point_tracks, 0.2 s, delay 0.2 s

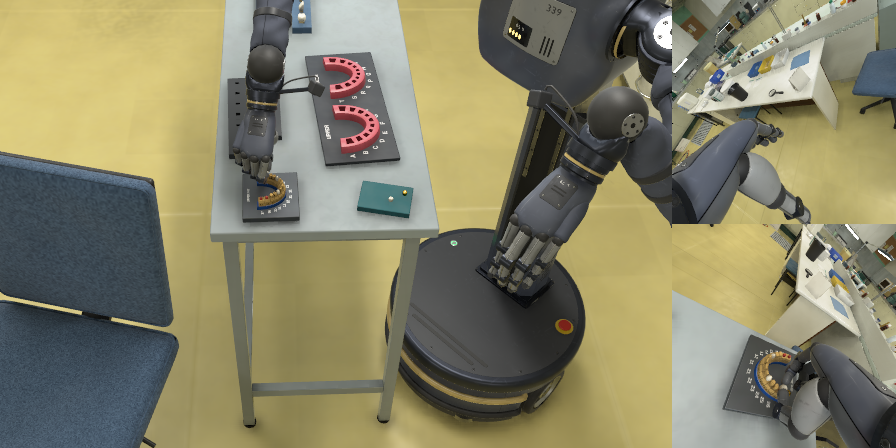R -141 -96 1593, -3 66 75, -18 74 -65, 0, tips 17 35 106, 19 56 108, 6 43 71, -10 41 63, -21 39 57. L 260 37 1103, -3 66 75, 73 -50 47, 96, tips 15 12 123, 21 -106 124, 4 -106 125, -13 -107 122, -28 -104 102. Base. Camera 1178, 3 -66 -75
0: (261.7, 130.1, 1.502)
1: (265.4, 171.3, 1.599)
2: (263.1, 178.3, 1.586)
3: (0.017, 0.035, 0.106)
4: (0.019, 0.056, 0.108)
5: (0.006, 0.043, 0.071)
6: (-0.010, 0.041, 0.063)
7: (-0.021, 0.039, 0.057)
10: (542.9, 189.6, 1.013)
11: (548.5, 228.4, 1.130)
12: (496.8, 271.8, 1.076)
13: (0.015, 0.012, 0.123)
14: (0.021, -0.106, 0.124)
15: (0.004, -0.106, 0.125)
16: (-0.013, -0.107, 0.122)
17: (-0.028, -0.104, 0.102)
base: (0.000, 0.000, 0.000)

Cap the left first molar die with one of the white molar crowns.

0: (261.3, 130.3, 1.504)
1: (264.9, 171.5, 1.601)
2: (262.6, 178.5, 1.588)
3: (0.018, 0.036, 0.106)
4: (0.019, 0.055, 0.107)
10: (543.0, 189.6, 1.013)
11: (548.6, 228.4, 1.130)
12: (496.9, 271.8, 1.076)
